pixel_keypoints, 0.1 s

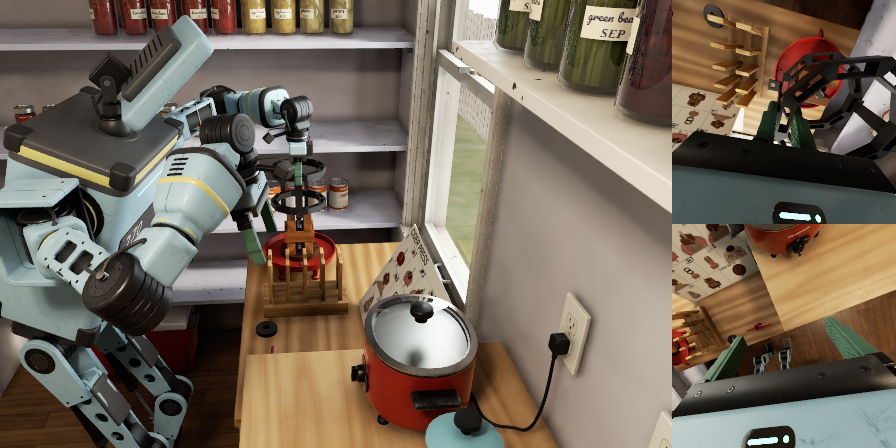R -130 31 1056, 25 87 43, -7 46 -89, 110. L -112 -131 1697, -1 91 42, -9 -42 90, 19. Base. Camera 1004, 1 -89 -46

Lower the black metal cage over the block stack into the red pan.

R408437500435501500422552500 L460384505461439503462444508 B500500500
